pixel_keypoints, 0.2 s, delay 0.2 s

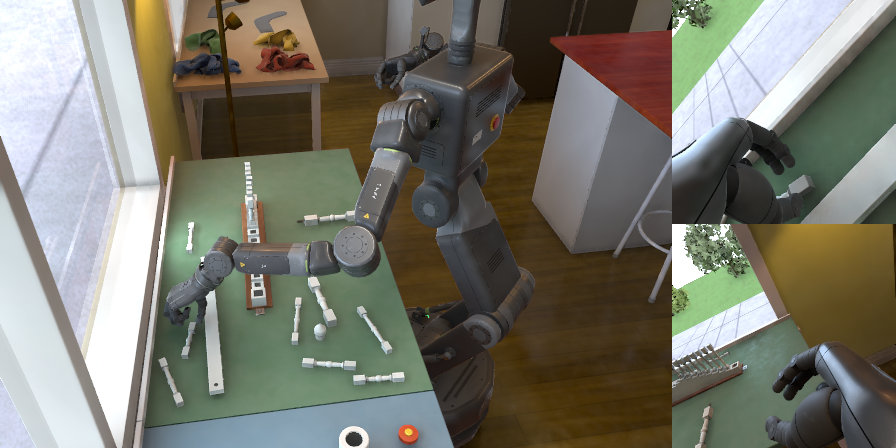R 170 -465 2004, -32 88 -35, -93 -22 30, 24, tips 15 27 124, 24 66 125, 6 66 125, -10 40 66, -22 39 59. L -356 232 1464, 1 84 54, 100 0 -1, 27, tips 15 -26 124, 24 -68 126, 6 -68 125, -10 -40 67, -21 -39 60. Base. Camera 1893, 0 -80 -59

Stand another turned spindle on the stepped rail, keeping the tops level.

R560249500557292499542289501t501499500i500500500m500500500r500500500l500500499 L348592509367649509344649509t500500500i500500500m500500500r500500500l500500500
